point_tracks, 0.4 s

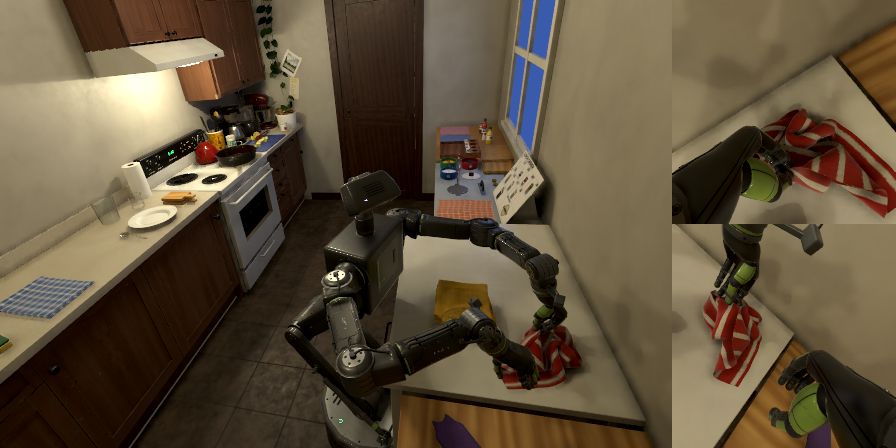R 453 391 924, 11 85 51, 99 -4 -15, 33, tips 15 23 124, 21 71 125, 4 71 125, -12 71 121, -28 74 109. L 615 316 1083, -28 82 50, -96 -27 -9, 0, tips 16 -42 123, 22 -55 125, 5 -53 124, -13 -50 122, -28 -52 109. Base. Camera 1795, -11 -86 -49
0: (516.9, 341.9, 0.863)
1: (499.1, 373.4, 0.928)
2: (520.8, 373.9, 0.921)
3: (0.015, 0.023, 0.124)
4: (0.021, 0.071, 0.125)
5: (0.004, 0.071, 0.125)
6: (-0.012, 0.071, 0.121)
7: (-0.028, 0.074, 0.109)
10: (561.1, 299.0, 1.023)
11: (534.5, 326.4, 1.082)
12: (540.5, 328.0, 1.084)
13: (0.016, -0.042, 0.123)
14: (0.022, -0.055, 0.125)
15: (0.005, -0.053, 0.124)
16: (-0.013, -0.050, 0.122)
17: (-0.028, -0.052, 0.109)
base: (0.000, 0.000, 0.000)

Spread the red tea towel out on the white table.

0: (517.0, 341.9, 0.864)
1: (499.1, 373.4, 0.928)
2: (520.8, 373.9, 0.921)
5: (0.004, 0.072, 0.125)
7: (-0.027, 0.074, 0.109)
10: (560.5, 290.4, 1.015)
11: (535.6, 318.7, 1.076)
12: (541.9, 320.2, 1.077)
13: (0.017, -0.056, 0.117)
14: (0.021, -0.045, 0.121)
15: (0.005, -0.050, 0.123)
16: (-0.013, -0.051, 0.122)
17: (-0.027, -0.052, 0.109)
